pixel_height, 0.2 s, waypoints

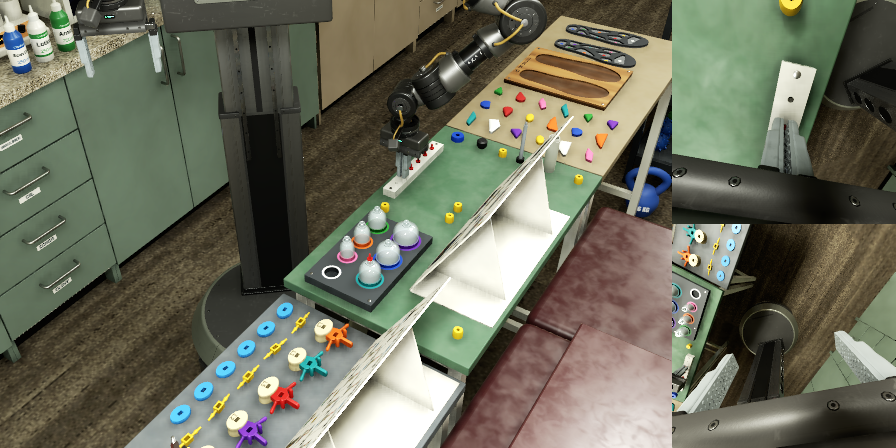R -399 633 1220, 0 100 0, -99 0 -12, 110. L 142 1090 1511, 0 100 0, -82 0 58, 4. Base. Camera 1125, -2 64 77, 100 2 0

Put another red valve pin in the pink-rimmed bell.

R123066492 L397163082500500500496 B500500500
